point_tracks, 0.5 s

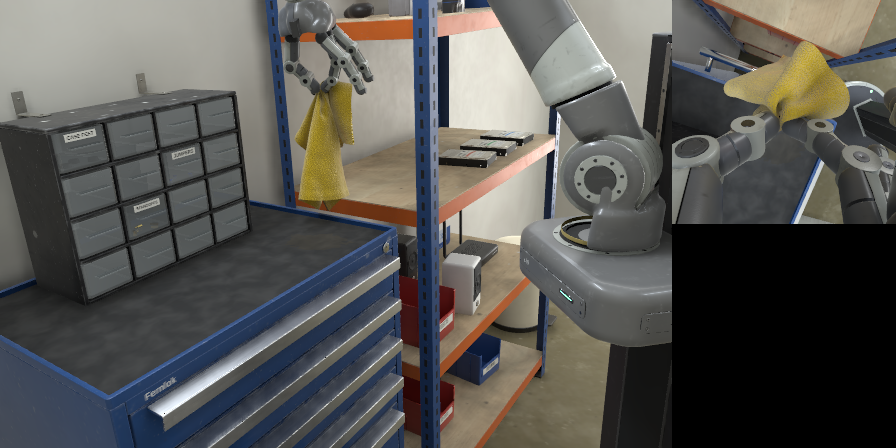R -31 -293 1252, 21 81 55, 94 -1 -35, 0, tips 0 -16 175, 30 94 177, 0 8 177, -30 94 176. Camera 1406, -6 -94 -34
0: (306.1, 25.2, 1.186)
1: (315.4, 82.6, 1.256)
2: (324.4, 81.7, 1.249)
3: (0.000, -0.016, 0.175)
4: (0.030, 0.094, 0.177)
5: (0.000, 0.008, 0.177)
6: (-0.030, 0.094, 0.176)

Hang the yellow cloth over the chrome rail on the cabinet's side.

0: (307.6, 11.1, 1.234)
1: (319.9, 64.6, 1.311)
2: (327.8, 64.2, 1.301)
3: (0.000, 0.010, 0.162)
4: (0.030, 0.093, 0.177)
5: (0.000, -0.028, 0.154)
